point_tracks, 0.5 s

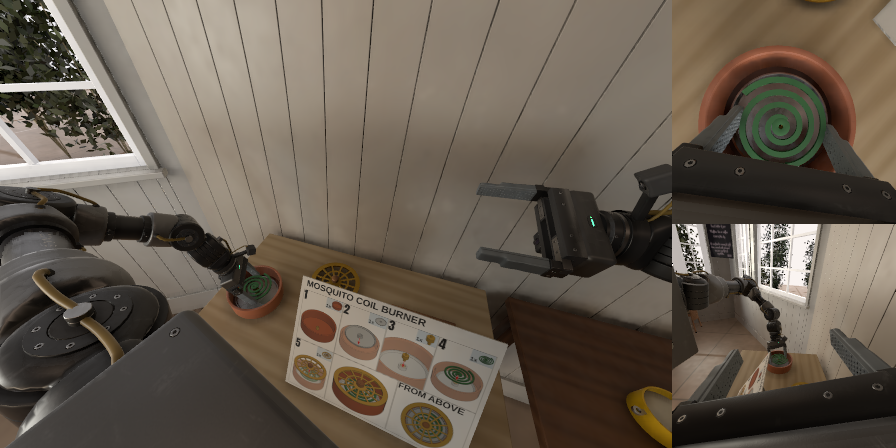R 224 -7 333, -93 -17 32, 32 -81 50, 110. L -273 210 749, 38 67 64, 18 63 -76, 98. Camera 695, 0 -77 -64
0: (590.6, 233.0, 0.295)
1: (487.1, 256.7, 0.300)
2: (485.2, 186.5, 0.365)
10: (228.5, 266.3, 0.672)
11: (251.4, 301.5, 0.704)
12: (254.8, 271.8, 0.793)

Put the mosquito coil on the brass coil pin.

0: (590.7, 233.1, 0.295)
1: (487.3, 256.8, 0.300)
2: (485.3, 186.5, 0.365)
10: (229.6, 267.8, 0.676)
11: (252.4, 302.3, 0.709)
12: (255.6, 273.3, 0.797)
